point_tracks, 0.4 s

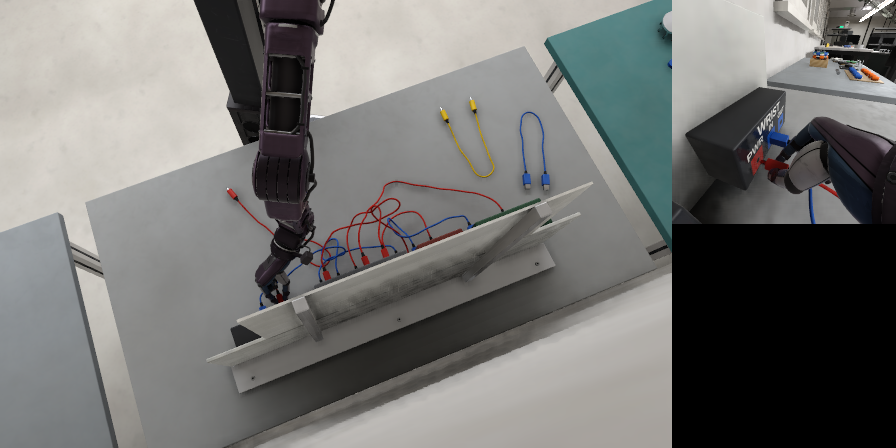R -131 171 1166, 23 79 57, -93 35 -10, 4, tips 14 27 104, 13 48 106, 5 38 52, -9 36 47, -18 35 43. Base. Camera 2058, -2 -30 -95
0: (261.5, 258.4, 1.098)
1: (282.8, 295.6, 1.168)
2: (273.1, 299.3, 1.165)
3: (0.014, 0.027, 0.104)
4: (0.013, 0.048, 0.106)
5: (0.005, 0.038, 0.052)
6: (-0.009, 0.036, 0.047)
7: (-0.018, 0.035, 0.043)
base: (0.000, 0.000, 0.000)

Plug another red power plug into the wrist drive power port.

0: (262.6, 261.2, 1.095)
1: (283.0, 298.7, 1.165)
2: (274.7, 301.8, 1.163)
3: (0.016, 0.038, 0.101)
4: (0.015, 0.035, 0.102)
5: (0.005, 0.037, 0.053)
6: (-0.009, 0.037, 0.047)
